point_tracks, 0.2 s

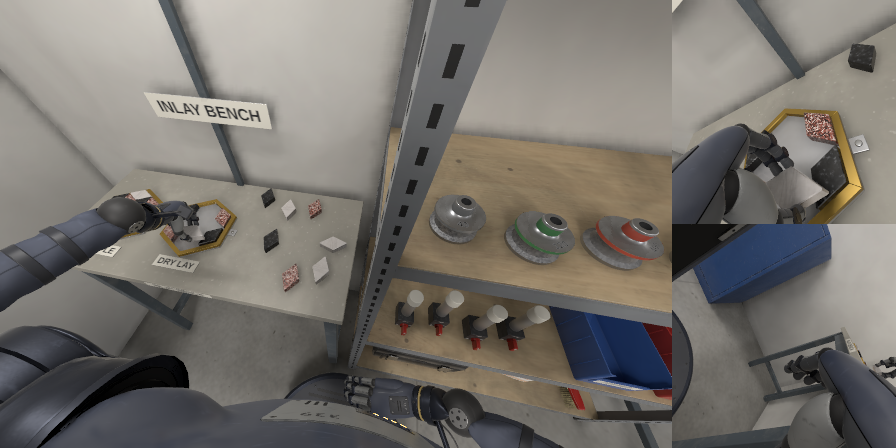R 87 416 605, -27 23 94, -96 2 -28, 96, tips 15 -12 123, 21 106 124, 4 106 125, -13 107 122, -28 104 102. L -415 17 692, 0 60 80, 13 79 -60, 37, tips 15 -20 124, 24 -72 125, 6 -72 125, -10 -43 56, -22 -42 51. Base. Camera 1440, 0 -62 -79
0: (393.4, 413.6, 0.493)
1: (390.6, 384.6, 0.622)
2: (347.8, 394.6, 0.589)
3: (0.015, -0.012, 0.123)
4: (0.021, 0.106, 0.124)
5: (0.004, 0.106, 0.125)
6: (-0.013, 0.107, 0.122)
7: (-0.028, 0.104, 0.102)
10: (166.0, 200.8, 0.596)
11: (187.1, 237.4, 0.674)
12: (191.7, 221.2, 0.709)
13: (0.015, -0.020, 0.124)
14: (0.024, -0.072, 0.125)
15: (0.006, -0.072, 0.125)
16: (-0.010, -0.043, 0.056)
17: (-0.022, -0.042, 0.051)
base: (0.000, 0.000, 0.000)

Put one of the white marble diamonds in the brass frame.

0: (393.4, 413.8, 0.493)
1: (390.6, 384.6, 0.621)
2: (347.8, 394.7, 0.589)
10: (155.7, 204.1, 0.595)
11: (179.5, 238.4, 0.678)
12: (181.2, 226.5, 0.703)
13: (0.016, -0.036, 0.121)
14: (0.023, -0.063, 0.123)
15: (0.006, -0.066, 0.123)
17: (-0.021, -0.041, 0.052)
